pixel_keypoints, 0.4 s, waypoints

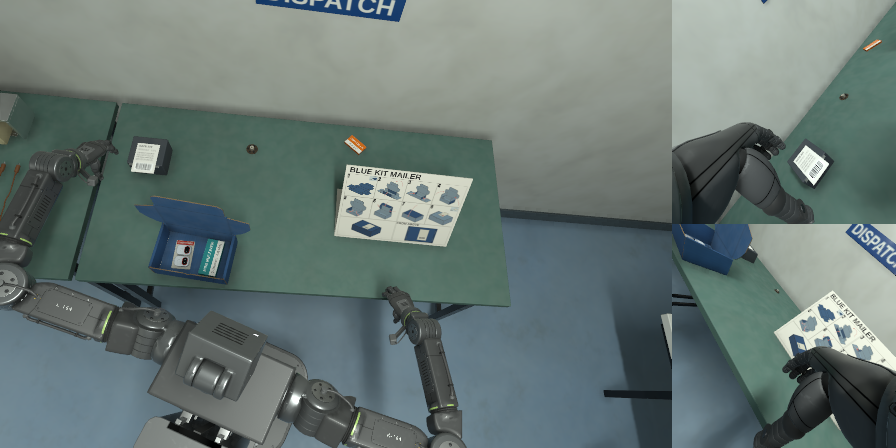R 169 259 1296, -13 32 94, -32 -91 27, 75, tips 13 -5 104, 18 83 105, 3 83 105, -10 84 102, -23 81 90. L -655 -172 1196, -9 28 95, -30 91 -30, 72, tips 13 3 104, 17 -82 105, 3 -82 105, -11 -82 102, -23 -82 88. Base. Camera 2227, 12 -36 -93

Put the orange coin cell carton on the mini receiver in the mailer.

R564613501560646500548598502i500500500m500499500r500500500l499503499 L253381501265432500281387502t500501500i500499500m500500500r500500500l500499500 B593456383
